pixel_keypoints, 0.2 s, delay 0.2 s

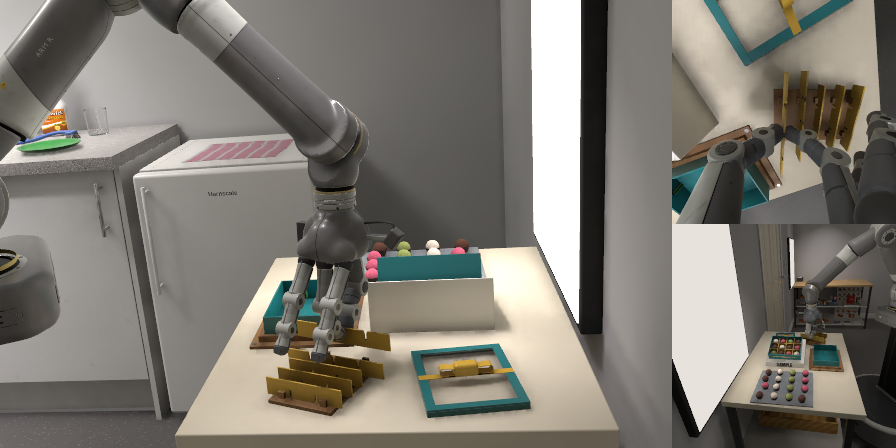R 8 148 1097, 5 97 22, -51 21 -83, 0, tips 0 -12 175, 30 112 168, 0 9 178, -30 112 168. Base. Camera 515, -9 -96 -28

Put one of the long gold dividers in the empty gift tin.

R494490530503600530490606531t500505498i500488507m500492496r500488507 B500500500
